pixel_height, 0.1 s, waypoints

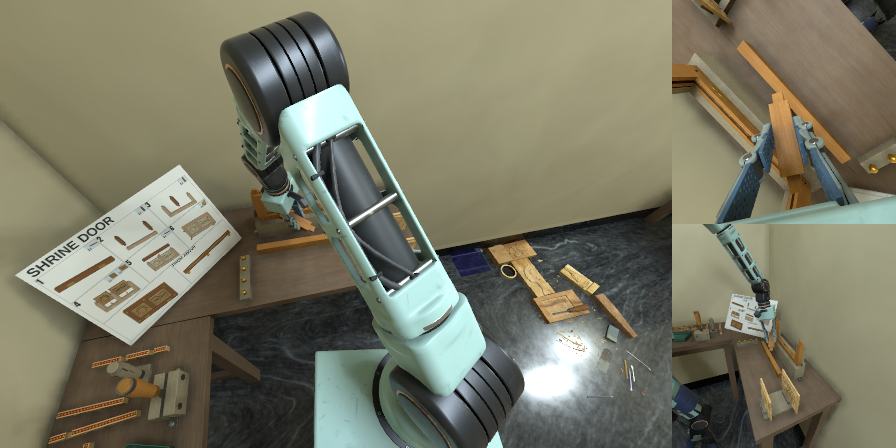R -120 658 514, 13 97 18, -29 22 -93, 29. Base. Camera 793, 0 80 60, 100 0 0

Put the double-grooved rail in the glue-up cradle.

R296214143503507507489 B501500500
